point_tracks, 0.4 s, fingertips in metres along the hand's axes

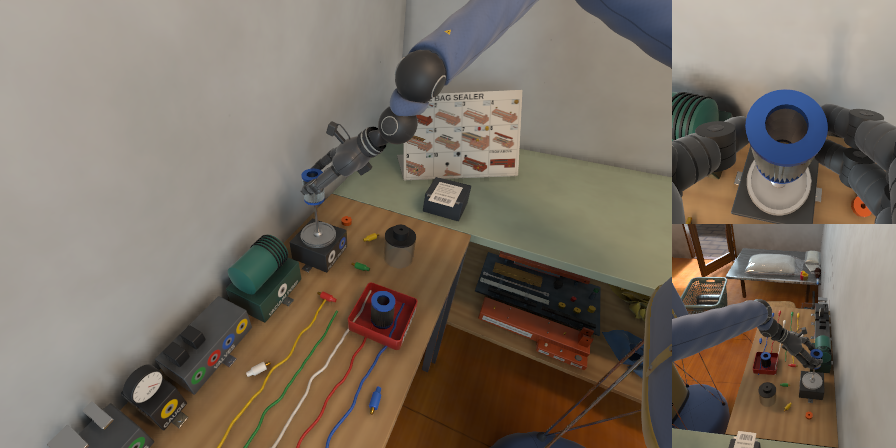R -54 -107 863, -67 34 66, 37 -61 70, 47, tips 0 -35 176, 15 34 178, -15 35 178. Camera 725, -5 -76 -64
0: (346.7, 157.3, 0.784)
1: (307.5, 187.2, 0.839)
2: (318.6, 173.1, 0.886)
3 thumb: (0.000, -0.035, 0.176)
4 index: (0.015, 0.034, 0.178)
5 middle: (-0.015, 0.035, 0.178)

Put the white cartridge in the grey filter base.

0: (346.6, 182.7, 0.828)
1: (311.0, 208.3, 0.890)
2: (319.2, 196.8, 0.926)
3 thumb: (0.000, -0.024, 0.173)
4 index: (0.015, 0.026, 0.176)
5 middle: (-0.015, 0.025, 0.176)
